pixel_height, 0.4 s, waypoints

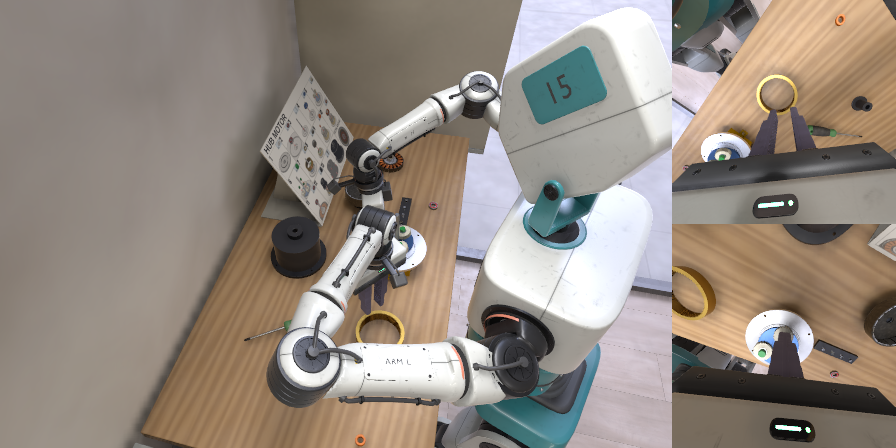R 85 943 791, 20 98 -5, -1 5 100, 0. L 46 890 547, 0 100 0, -81 0 -59, 25. Base. Camera 1052, -3 75 66, 100 4 0

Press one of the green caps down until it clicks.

R382236093500500498500 L371302161500500500500 B500500500
